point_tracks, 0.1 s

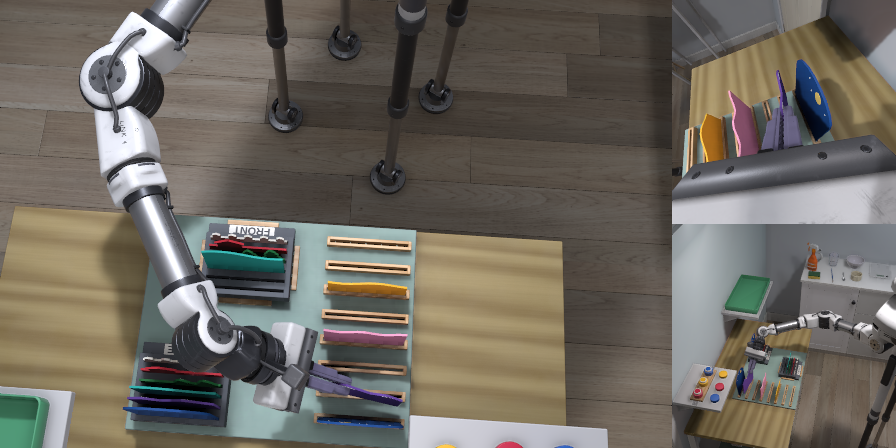R 6 226 1091, 76 36 54, -23 93 -30, 3. Base. Camera 1234, 0 -31 -95
0: (270.4, 361.2, 1.026)
1: (340.9, 375.9, 1.094)
2: (337.3, 392.0, 1.088)
base: (0.000, 0.000, 0.000)

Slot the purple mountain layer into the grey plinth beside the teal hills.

0: (271.2, 346.2, 1.023)
1: (338.0, 373.5, 1.088)
2: (332.6, 386.9, 1.083)
